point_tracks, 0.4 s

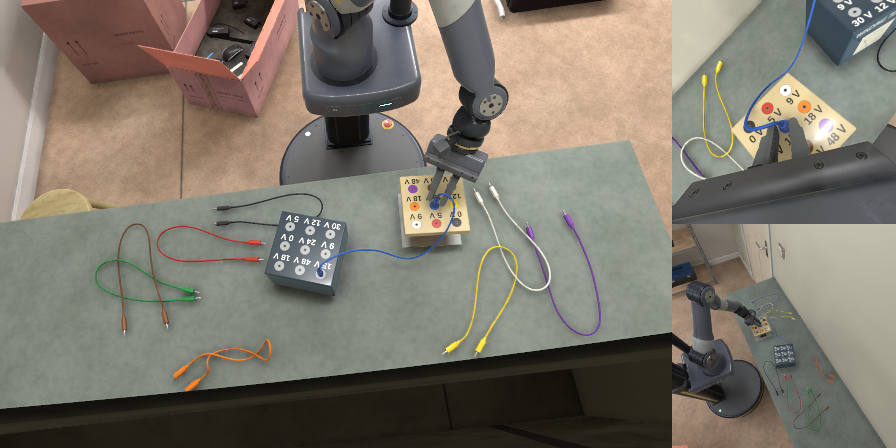R 213 -56 913, -22 77 60, -87 -43 23, 17. Base. Camera 968, -8 -36 -93
0: (459.3, 146.0, 0.841)
1: (445.1, 199.9, 0.909)
2: (428.6, 192.4, 0.918)
base: (0.000, 0.000, 0.000)

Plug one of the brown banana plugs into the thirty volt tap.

0: (459.8, 140.7, 0.834)
1: (448.9, 196.7, 0.899)
2: (428.1, 187.9, 0.911)
